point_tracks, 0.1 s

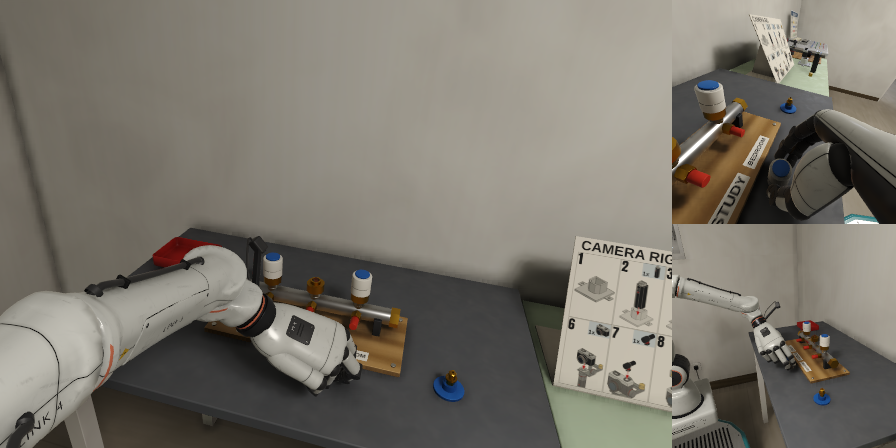R -28 253 760, 4 64 77, 96 18 -20, 38, tips 22 37 176, 34 97 178, 8 96 178, -14 62 79, -32 59 72. Base. Camera 595, 8 -89 -44
0: (314.5, 333.5, 0.668)
1: (304.4, 358.6, 0.766)
2: (335.3, 366.4, 0.754)
3: (0.022, 0.037, 0.176)
4: (0.034, 0.097, 0.178)
5: (0.008, 0.096, 0.178)
6: (-0.014, 0.062, 0.079)
7: (-0.032, 0.059, 0.072)
base: (0.000, 0.000, 0.000)

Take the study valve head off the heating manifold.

0: (315.2, 323.9, 0.661)
1: (301.2, 350.1, 0.759)
2: (339.7, 359.3, 0.746)
3: (0.022, 0.032, 0.176)
4: (0.034, 0.101, 0.178)
5: (0.009, 0.101, 0.178)
6: (-0.014, 0.059, 0.086)
7: (-0.031, 0.056, 0.080)
